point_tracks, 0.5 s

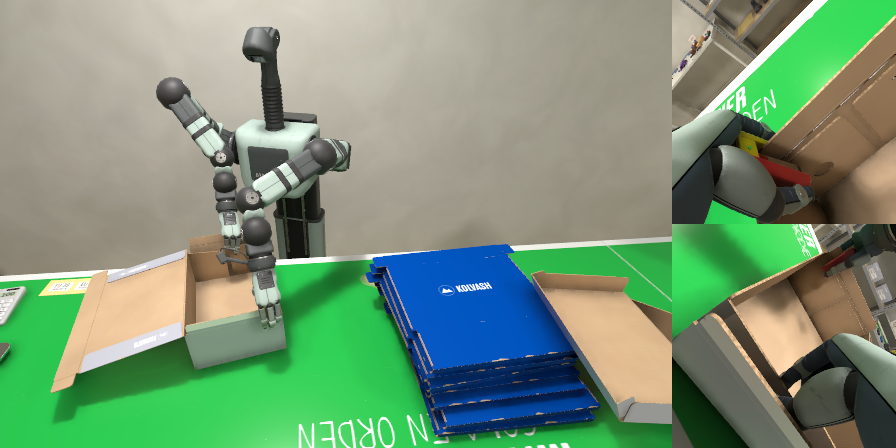R -298 79 1159, -10 87 49, 33 49 -80, 0, tips 13 33 104, 14 45 105, 5 38 53, -9 36 47. L -166 218 908, -4 84 54, -36 -52 77, 29, tips 11 -20 104, 16 -60 105, 3 -61 105, -10 -56 102. Base. Camera 766, -1 -85 -53
0: (233.2, 214.0, 1.101)
1: (233.8, 247.8, 1.167)
2: (234.6, 251.5, 1.151)
3: (0.013, 0.033, 0.104)
4: (0.014, 0.045, 0.105)
5: (0.005, 0.038, 0.053)
6: (-0.009, 0.036, 0.047)
10: (260.2, 277.4, 0.843)
11: (261.1, 309.7, 0.927)
12: (265.6, 324.5, 0.889)
13: (0.011, -0.020, 0.104)
14: (0.016, -0.060, 0.105)
15: (0.003, -0.061, 0.105)
16: (-0.010, -0.056, 0.102)
base: (0.000, 0.000, 0.000)

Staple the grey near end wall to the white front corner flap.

0: (233.0, 214.0, 1.101)
1: (233.3, 246.5, 1.173)
2: (234.7, 252.9, 1.145)
3: (0.013, 0.020, 0.104)
4: (0.012, 0.058, 0.105)
5: (0.005, 0.036, 0.058)
6: (-0.009, 0.035, 0.051)
10: (260.4, 277.8, 0.843)
11: (261.8, 311.9, 0.922)
12: (265.1, 322.2, 0.896)
13: (0.019, -0.059, 0.085)
14: (0.017, -0.035, 0.096)
15: (0.004, -0.048, 0.100)
16: (-0.010, -0.051, 0.100)
